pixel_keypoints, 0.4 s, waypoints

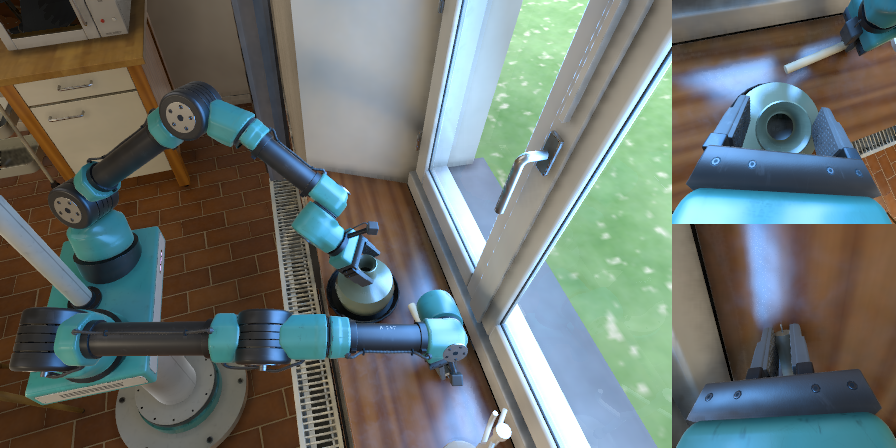R 263 349 1018, 21 82 53, -94 32 -11, 17. L 82 108 1062, 71 57 41, -25 76 -61, 76. Camera 1043, -2 -63 -78

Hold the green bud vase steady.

R605656477613706478605710480 L497523499
